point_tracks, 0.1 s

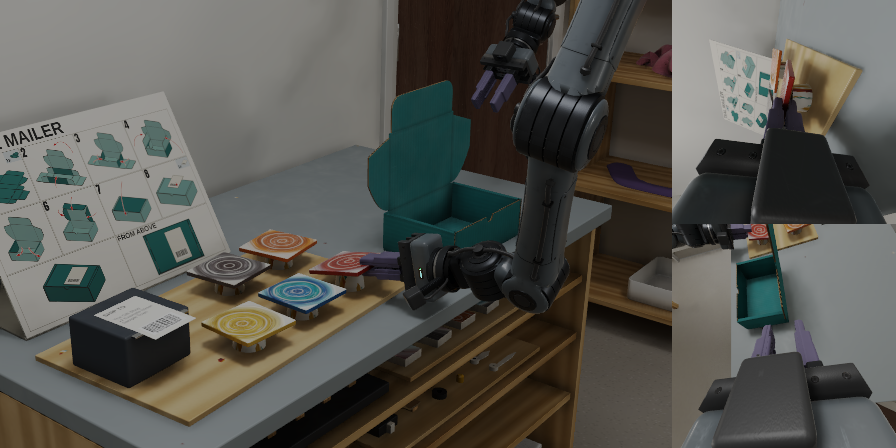R 288 -234 1997, -50 79 -34, -77 -23 59, 31. L 55 64 1638, -80 -2 61, 16 96 24, 7. Base. Camera 1548, 1 -93 -36
0: (513.7, 54.0, 2.039)
1: (497.4, 102.6, 1.982)
2: (474.6, 98.4, 2.012)
10: (435.8, 267.2, 1.566)
11: (371.7, 272.1, 1.642)
12: (369.0, 255.7, 1.635)
base: (0.000, 0.000, 0.000)

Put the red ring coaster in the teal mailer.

10: (437.5, 244.9, 1.555)
11: (373.0, 251.1, 1.631)
12: (370.3, 235.3, 1.625)
